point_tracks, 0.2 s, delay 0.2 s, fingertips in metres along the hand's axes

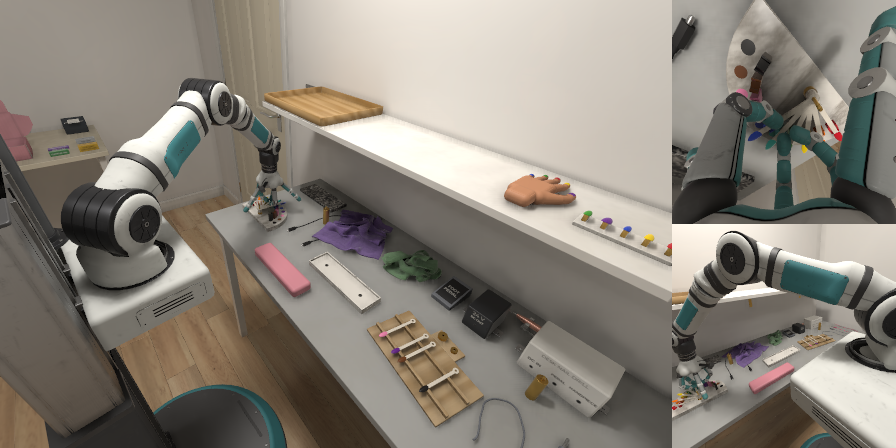R -271 -88 1313, -10 80 59, -49 -55 67, 14, tips 0 -15 133, 112 -36 130, 9 12 133, -9 12 133, -112 -36 130. Base. Camera 745, 4 -82 -57
0: (268.6, 175.8, 1.242)
1: (270.8, 203.7, 1.301)
2: (267.9, 199.5, 1.324)
3 thumb: (0.000, -0.015, 0.133)
4 index: (0.112, -0.036, 0.130)
5 middle: (0.009, 0.012, 0.133)
6 ring: (-0.009, 0.012, 0.133)
7 little: (-0.112, -0.036, 0.130)
base: (0.000, 0.000, 0.000)

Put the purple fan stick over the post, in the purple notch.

0: (273.9, 173.2, 1.156)
1: (277.9, 201.5, 1.227)
2: (276.5, 195.9, 1.251)
4 index: (0.113, -0.037, 0.129)
